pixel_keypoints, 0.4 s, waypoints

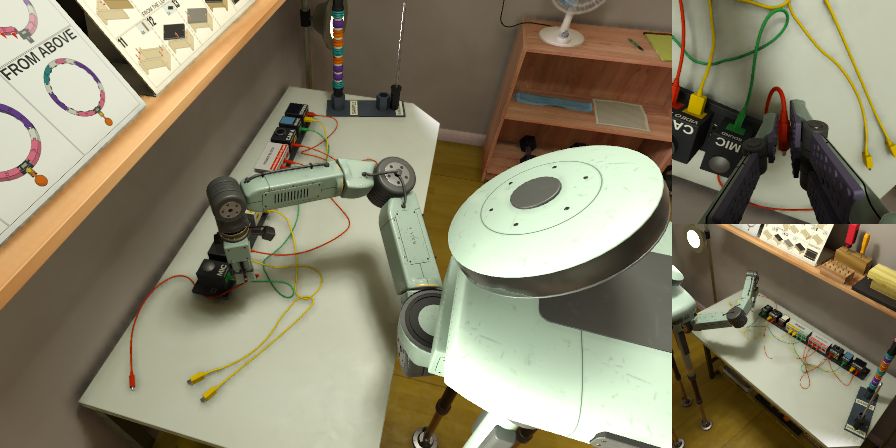R -220 118 1033, 0 69 73, 22 71 -67, 10. Base. Camera 984, -1 -68 -73

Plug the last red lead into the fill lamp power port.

R413466588420510578419519585 B500500500
